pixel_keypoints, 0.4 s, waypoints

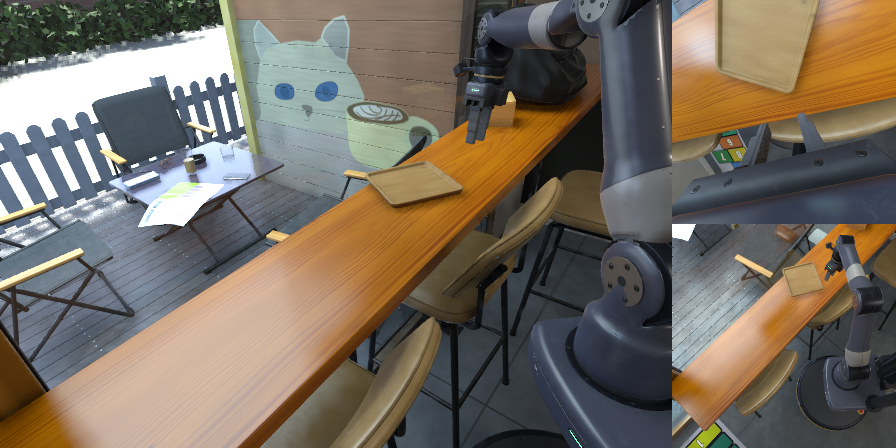R 322 -201 943, -7 90 44, 66 -29 69, 41. Camera 509, -8 -84 -53

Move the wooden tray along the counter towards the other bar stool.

R627314611604384618620386594
